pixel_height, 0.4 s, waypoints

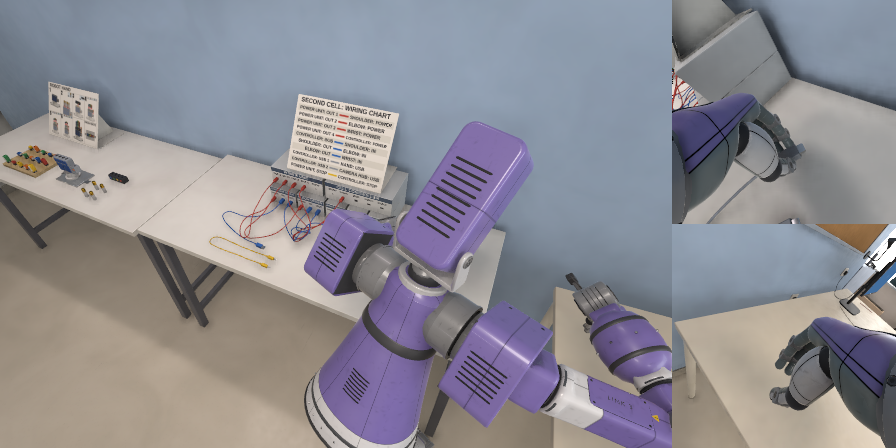R 660 921 539, 1 100 9, 100 -2 9, 25, tips 15 27 124, 24 67 125, 7 66 125, -10 41 66. L 366 1063 1054, 7 99 9, 66 2 -75, 12, tips 15 -34 124, 23 -61 125, 6 -60 125, -10 -42 57. Base. Camera 1113, -2 69 72, 100 3 0

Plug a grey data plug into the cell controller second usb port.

R595327192500500500501t500500500i500499500m500500500r500500500 L421222085500489500488t502481493i499510497m501508496r500500500 B500500500
